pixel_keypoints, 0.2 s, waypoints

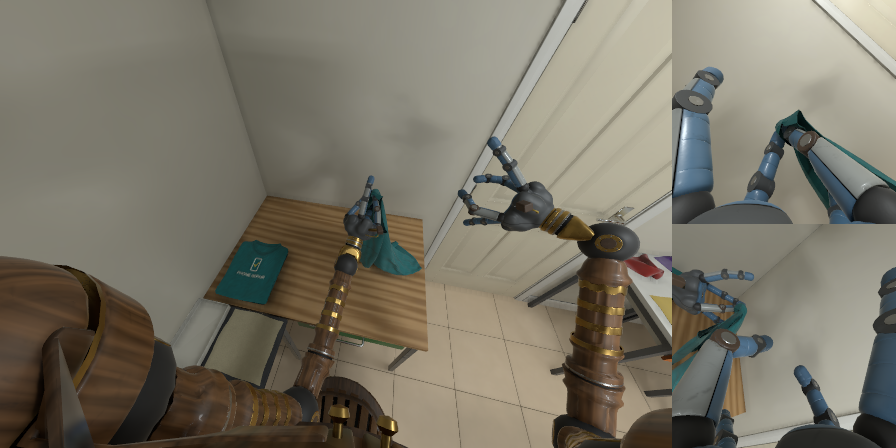R 387 -105 636, -59 -51 63, 77 -58 26, 51, tips 0 -35 179, 146 0 157, 0 35 179, -144 0 159. L 134 -110 843, 36 -91 22, 92 29 -26, 0, tips 0 9 183, 115 0 177, 0 -9 183, -115 0 177. Base. Head 11 49. Camera 1865, 0 -65 -76

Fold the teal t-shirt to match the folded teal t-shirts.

R680472500627453502641435498t500500500i500500501m500500500r498500498 L519491477534453495529450494t500476486i500500500m500532481r500500500
